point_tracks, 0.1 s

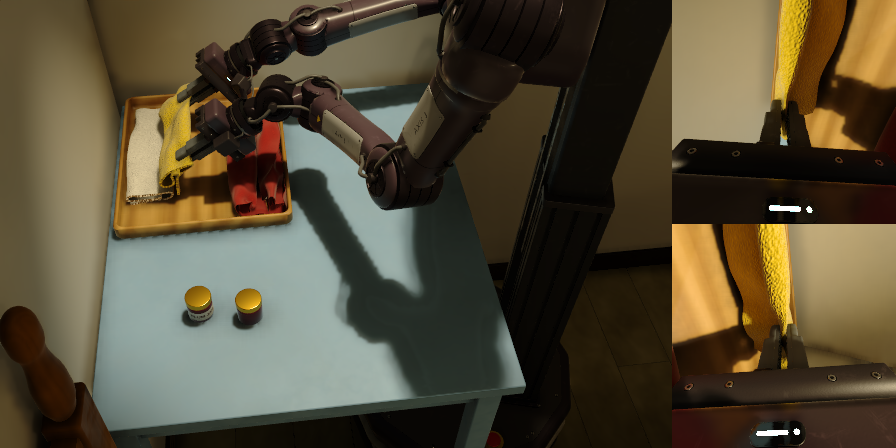R -292 -244 1467, -82 44 35, -56 -52 -64, 6. L -273 -123 1362, -82 44 36, 55 47 69, 6. Base. Camera 1039, 0 -66 -75
0: (232.8, 66.0, 1.425)
1: (189.5, 102.0, 1.476)
2: (180.4, 93.6, 1.459)
10: (235.6, 122.5, 1.319)
11: (189.0, 159.0, 1.371)
12: (179.0, 151.3, 1.353)
base: (0.000, 0.000, 0.000)

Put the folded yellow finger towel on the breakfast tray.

0: (230.1, 68.2, 1.434)
1: (187.4, 104.1, 1.485)
2: (178.3, 95.8, 1.469)
10: (233.0, 124.8, 1.327)
11: (186.9, 161.0, 1.379)
12: (177.0, 153.4, 1.361)
